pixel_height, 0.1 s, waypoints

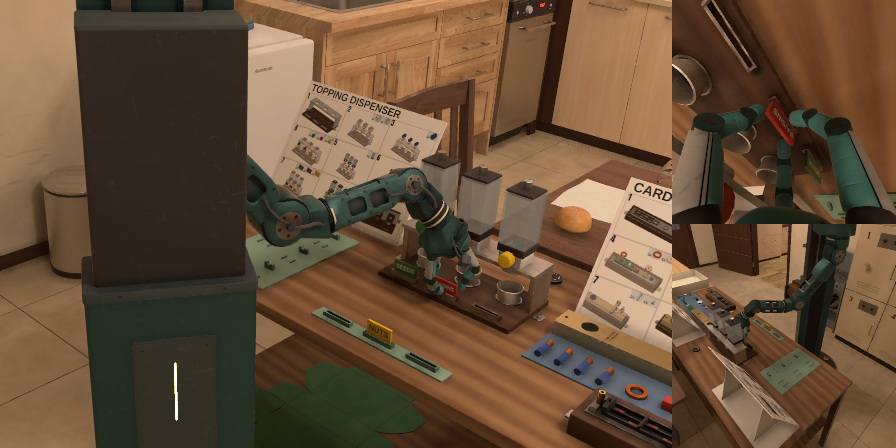R 265 842 1502, 13 98 16, -98 10 20, 39, tips 0 -33 152, 14 8 152, -29 17 153. Base. Camera 883, 2 43 90, 100 -6 0

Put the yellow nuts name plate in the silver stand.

R444277054500500500501t500499500i500500500m500500500
